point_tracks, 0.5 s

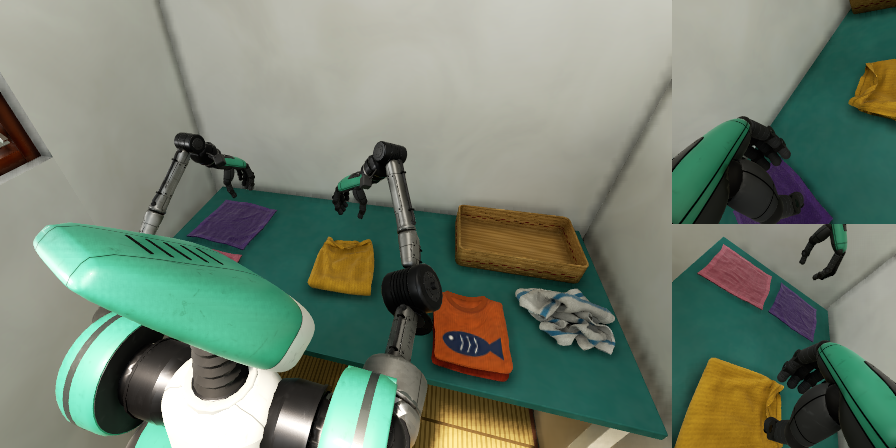R 42 -34 959, 6 78 63, -88 -25 40, 43, tips 14 18 125, 21 76 125, 4 76 126, -12 76 122, -28 78 109. L -297 -107 1061, 4 78 63, -67 49 -56, 40, tips 14 -19 125, 21 -75 125, 4 -74 125, -13 -75 122, -28 -77 109. Base. Camera 1651, -4 -78 -62
0: (348.1, 174.4, 0.884)
1: (359.8, 213.7, 0.947)
2: (339.8, 208.4, 0.972)
3: (0.014, 0.018, 0.125)
4: (0.021, 0.076, 0.125)
5: (0.004, 0.076, 0.126)
6: (-0.012, 0.076, 0.122)
7: (-0.028, 0.078, 0.109)
10: (231.8, 154.4, 0.986)
11: (232.5, 193.1, 1.044)
12: (248.3, 184.8, 1.078)
13: (0.014, -0.019, 0.125)
14: (0.021, -0.075, 0.125)
15: (0.004, -0.074, 0.125)
16: (-0.013, -0.075, 0.122)
17: (-0.028, -0.077, 0.109)
base: (0.000, 0.000, 0.000)

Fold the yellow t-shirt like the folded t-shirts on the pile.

0: (341.7, 186.9, 0.880)
1: (358.1, 222.6, 0.947)
2: (335.9, 222.0, 0.963)
3: (0.015, 0.017, 0.125)
5: (0.004, 0.077, 0.125)
6: (-0.012, 0.077, 0.122)
7: (-0.028, 0.079, 0.109)
10: (231.8, 154.3, 0.985)
11: (232.5, 193.0, 1.044)
12: (248.3, 184.7, 1.078)
13: (0.015, -0.019, 0.125)
